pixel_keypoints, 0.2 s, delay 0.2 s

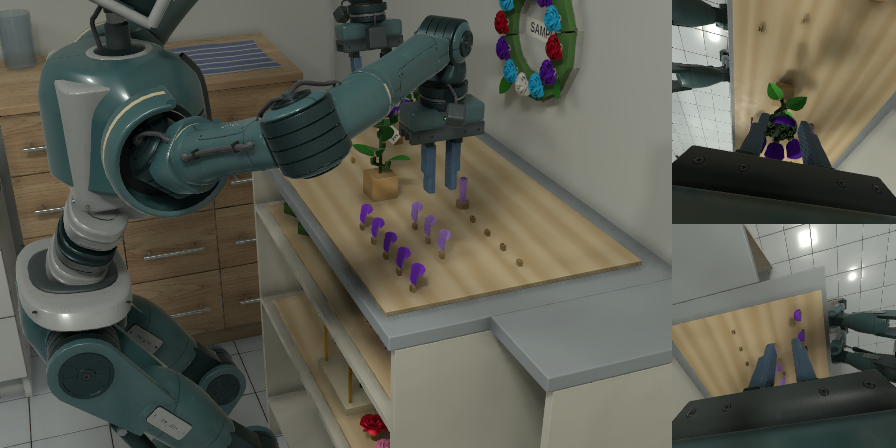R 150 -61 1296, 3 89 46, -95 17 -28, 23. L 67 -241 1612, 9 95 29, 94 -17 28, 41. Base. Camera 713, -2 -89 -45

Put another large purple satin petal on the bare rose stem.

R604318500 L529181499550280498516286499
